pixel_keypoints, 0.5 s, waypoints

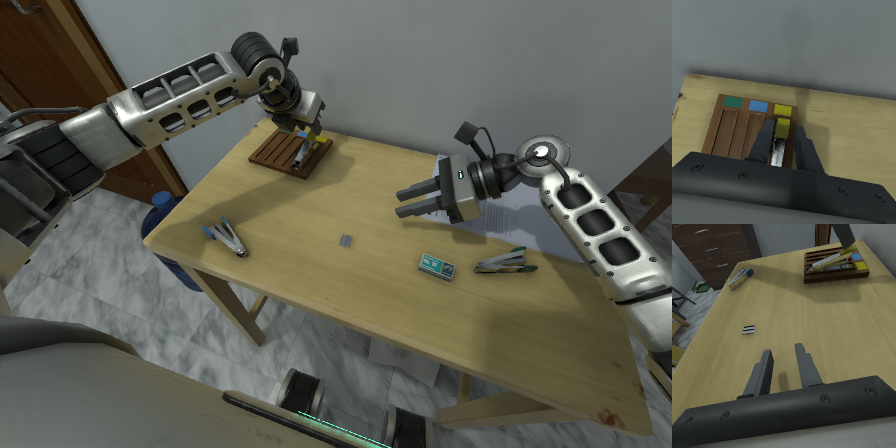R 124 -38 505, -81 24 54, 17 -78 60, 31. L -57 -211 597, 26 9 96, 89 36 -28, 28. Base. Head 18 52. Camera 420, 0 -61 -79

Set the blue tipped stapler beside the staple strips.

R636436499566483500566453500 L407325434456396404446372433
